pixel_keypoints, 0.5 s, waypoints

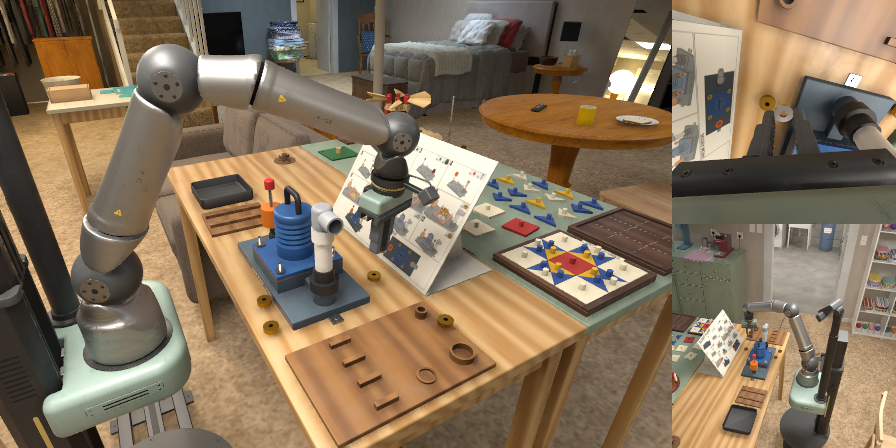R 86 39 832, -8 85 51, -66 34 -67, 20. Base. Camera 542, -1 -88 -47

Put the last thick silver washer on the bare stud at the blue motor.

R506438558500510553495521552 B500500500
